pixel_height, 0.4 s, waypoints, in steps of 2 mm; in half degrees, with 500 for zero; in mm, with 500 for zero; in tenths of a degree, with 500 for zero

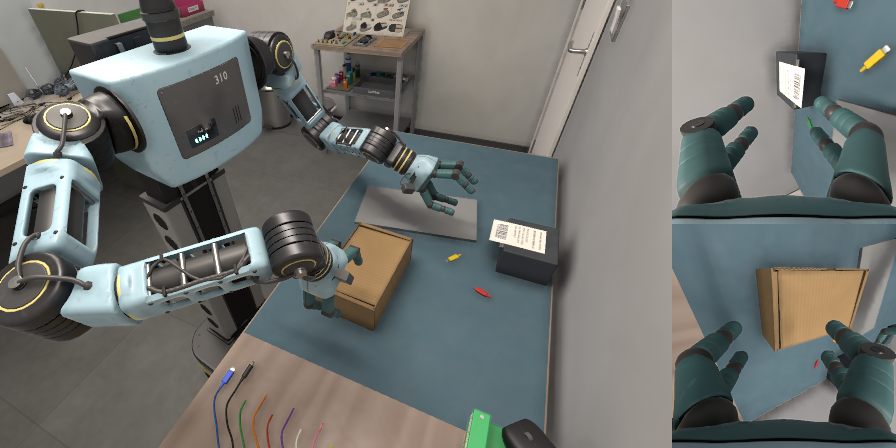R -24 516 410, 22 88 41, 42 -47 78, 84, tips 19 -50 131, 19 50 131, -19 50 131, -19 -50 131. L 255 515 648, 82 41 -39, -37 91 18, 60, tips 19 38 131, 19 -38 131, -19 -38 131, -19 38 131. Base. Camera 1467, -4 67 74, 100 6 0

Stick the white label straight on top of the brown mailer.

R337282475t500500500i500500500m500500499r500499500 L468206462495500490490t500495500i500505500m500505500r500495500 B500500500
